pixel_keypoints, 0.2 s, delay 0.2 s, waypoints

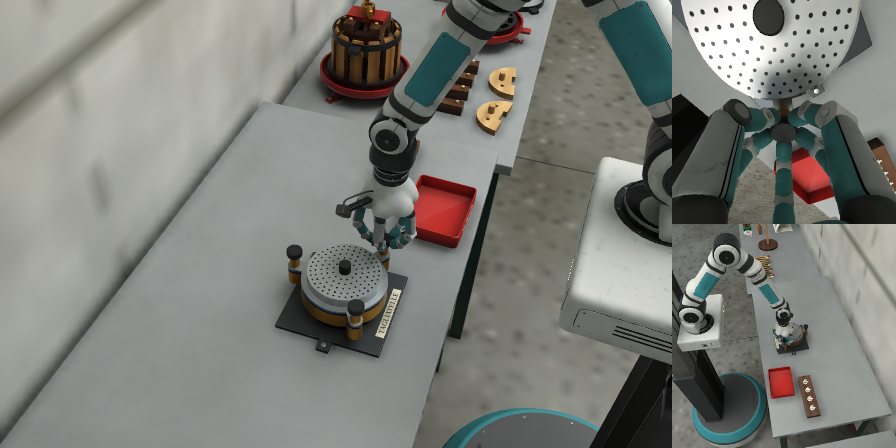R 91 25 1269, -2 72 70, 33 -65 68, 23, tips 0 -20 146, 19 -6 145, 11 16 145, -11 16 145, -19 -6 146. Base. Camera 1010, 2 -72 -69

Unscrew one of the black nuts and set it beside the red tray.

R552445500552525504544511495t500519489i474508483m484477482r516478483l527509482 B500500500
